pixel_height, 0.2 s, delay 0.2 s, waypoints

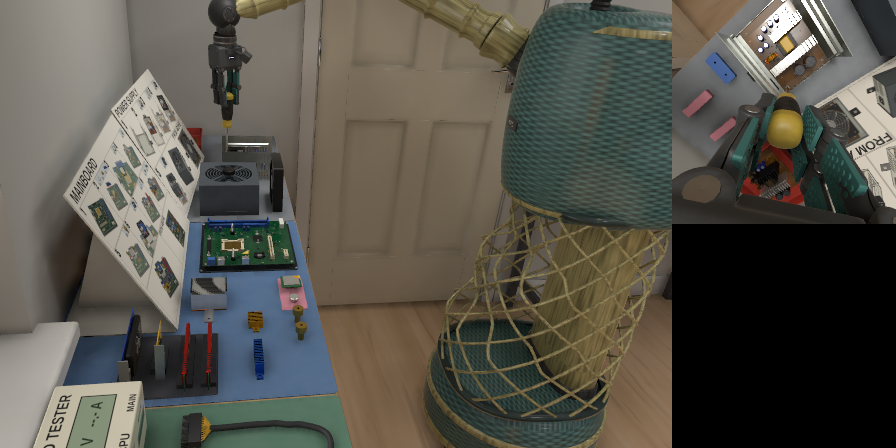R -283 433 1606, 1 100 0, -70 1 -71, 29. Base. Camera 638, 3 45 89, 100 -7 0

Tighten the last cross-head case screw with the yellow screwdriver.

R225100197500513500473
